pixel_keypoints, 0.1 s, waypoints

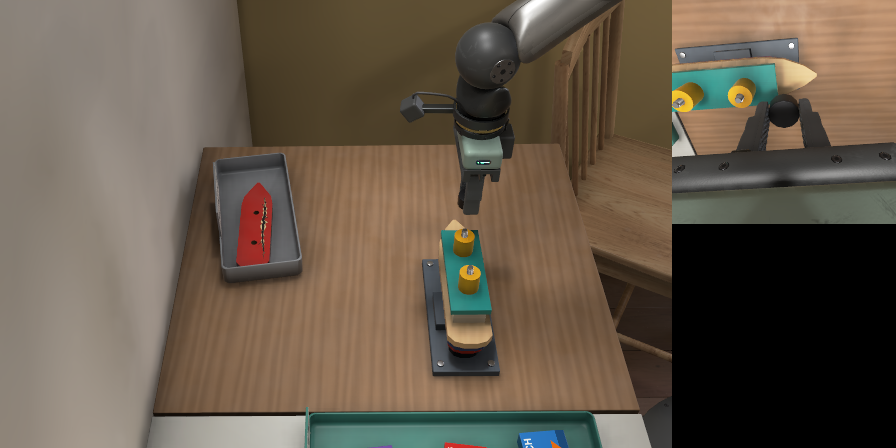R 183 -38 1146, 1 72 69, 0 -69 72, 30. Base. Camera 929, -2 -72 -69

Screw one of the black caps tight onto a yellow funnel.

R644409416638526431631511413 B500500500
